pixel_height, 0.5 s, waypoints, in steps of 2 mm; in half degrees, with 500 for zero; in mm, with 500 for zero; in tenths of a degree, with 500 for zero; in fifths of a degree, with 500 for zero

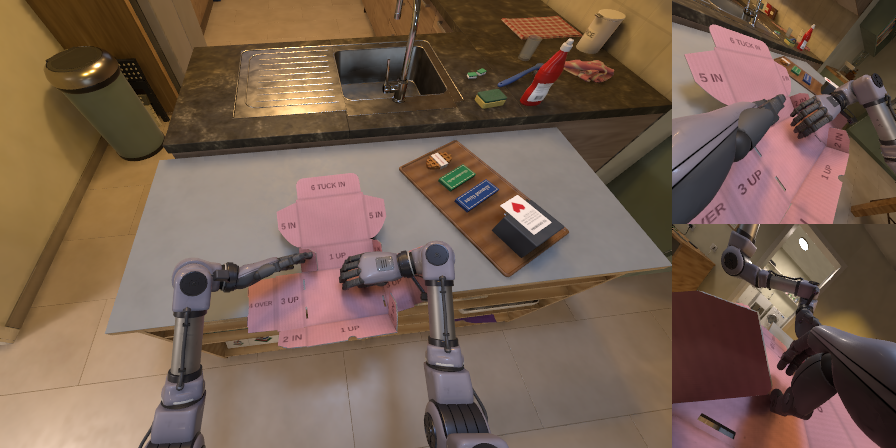R 47 686 241, -51 86 3, -86 -50 -13, 31, tips 16 26 121, 23 72 125, 5 72 125, -13 72 122, -33 73 109. L -98 627 203, 76 45 -48, -44 -20 -88, 30, tips 56 -104 74, 30 -144 97, 5 -153 102, -20 -145 97, -44 -122 86. Base. Head 0 58. Camera 1550, 0 85 53, 100 0 0

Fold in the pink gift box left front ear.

R353285428499500500521t500479502i500499500m500500500r500500500l500500499 L273297453517511503501t500500500i500501500m500500500r500500500l500500500 B500500500
